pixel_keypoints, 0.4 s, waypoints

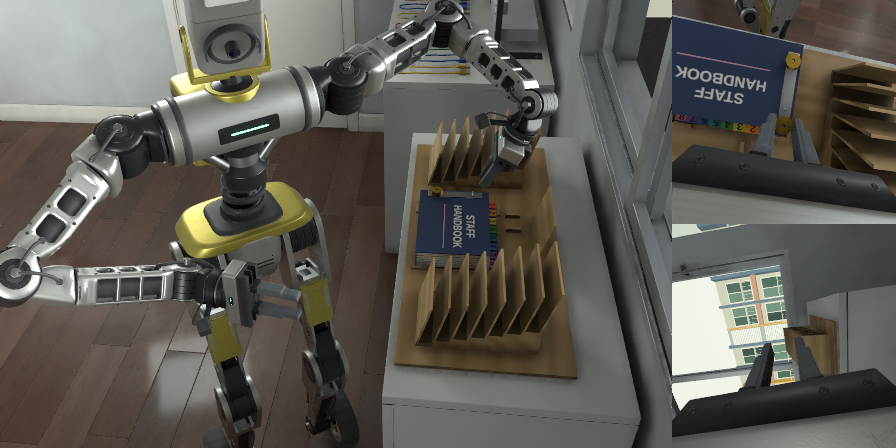R -74 139 1242, 95 17 -27, 1 83 55, 30. L 327 -99 1572, -37 68 64, 19 -62 76, 22. Base. Camera 1894, -5 -78 -62

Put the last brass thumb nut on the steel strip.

R394598500456601500457635500 L676378506647435501646442512 B500500500
